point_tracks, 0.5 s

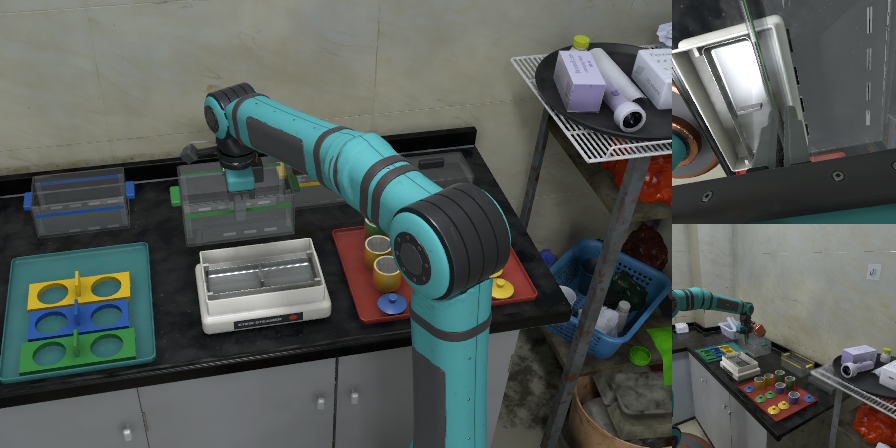R -180 -21 1555, -3 76 65, -21 -64 74, 3. Base. Camera 1893, 2 -76 -65
0: (236.1, 159.8, 1.478)
1: (239.9, 215.7, 1.547)
2: (238.3, 208.0, 1.564)
base: (0.000, 0.000, 0.000)

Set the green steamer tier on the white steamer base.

0: (259.9, 194.0, 1.389)
1: (262.8, 251.1, 1.459)
2: (261.0, 243.5, 1.474)
